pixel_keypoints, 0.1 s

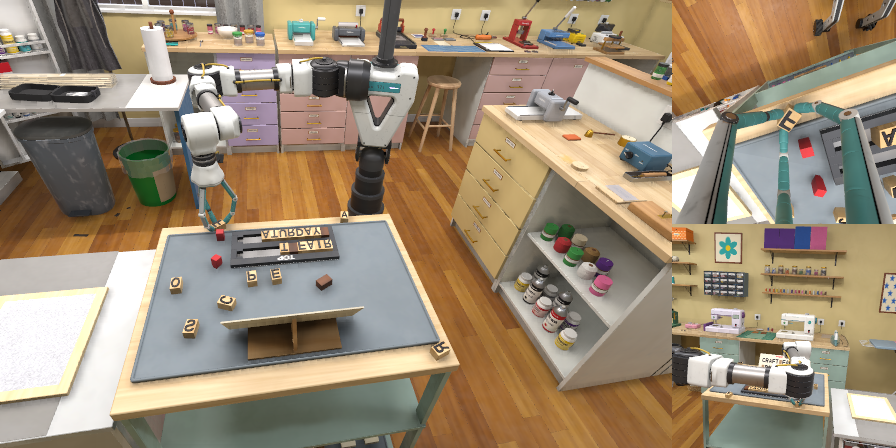R -353 -6 1082, -6 77 63, 77 44 -47, 26, tips 0 -7 199, 21 12 199, -24 13 199. Base. Camera 721, 6 -77 -63

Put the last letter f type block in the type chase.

R374438487377487485384493492t500504498i493497498m507497499
